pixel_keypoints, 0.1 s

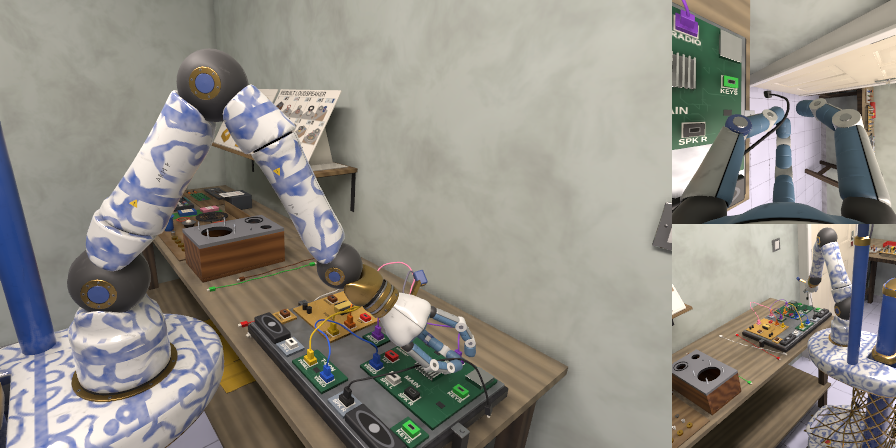R 200 225 634, 77 63 8, 16 -8 -98, 11, tips 0 -9 147, 22 12 147, -7 3 146. Base. Camera 588, 2 -94 -33

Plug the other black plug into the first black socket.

R584632487635694483643701490t500501499i500500500m502500500
